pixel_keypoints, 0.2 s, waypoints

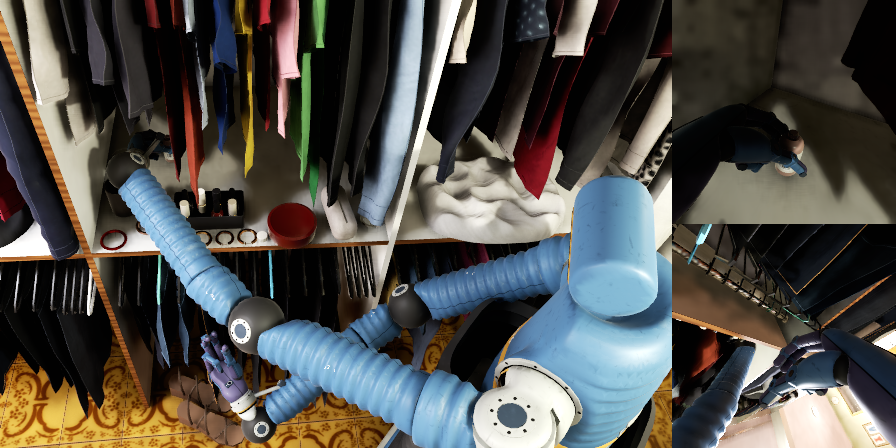R -276 283 1391, -14 -79 -59, -70 -35 63, 44, tips 14 11 144, 24 71 143, 6 71 142, -9 32 70. L -435 -199 1562, 50 -4 86, 72 58 -39, 36, tips 16 -20 145, 24 -70 142, 6 -71 142, -9 -32 65. Camera 2058, 9 -64 -77

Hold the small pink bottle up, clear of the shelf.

R395726500390686502376669498t500500500i500500500m500500500r500500500 L300382500341393502332381498t500484499i498514496m499514495r500499496
